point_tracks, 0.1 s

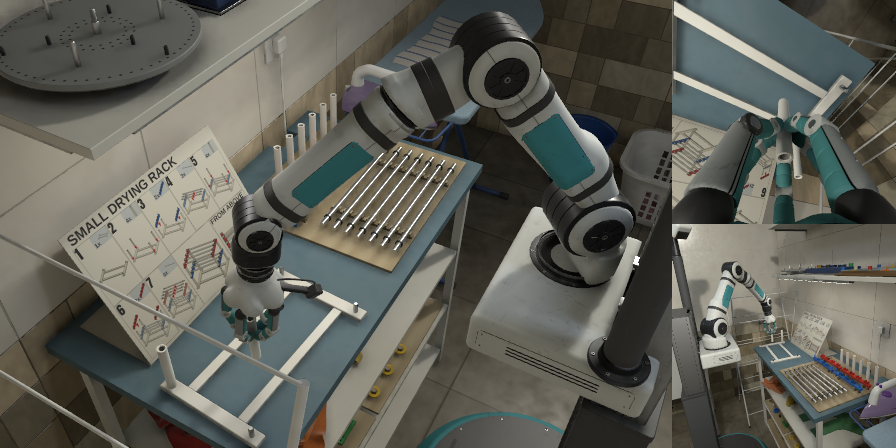R -146 182 1160, -11 73 68, -84 29 -45, 11, tips 0 -13 146, 13 -4 146, 9 11 146, -8 11 147, -13 -5 146. Base. Camera 1921, 0 -75 -67
0: (253.7, 281.4, 1.079)
1: (259.6, 324.2, 1.167)
2: (243.6, 330.5, 1.153)
3: (0.000, -0.013, 0.146)
4: (0.013, -0.004, 0.146)
5: (0.009, 0.011, 0.146)
6: (-0.008, 0.011, 0.147)
7: (-0.013, -0.005, 0.146)
base: (0.000, 0.000, 0.000)

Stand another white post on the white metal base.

0: (250.9, 309.3, 1.045)
1: (254.3, 352.8, 1.130)
2: (243.7, 357.3, 1.121)
3: (0.000, 0.004, 0.136)
4: (-0.010, 0.001, 0.131)
5: (-0.008, -0.008, 0.129)
6: (0.008, -0.010, 0.129)
7: (0.005, 0.005, 0.133)
base: (0.000, 0.000, -0.001)
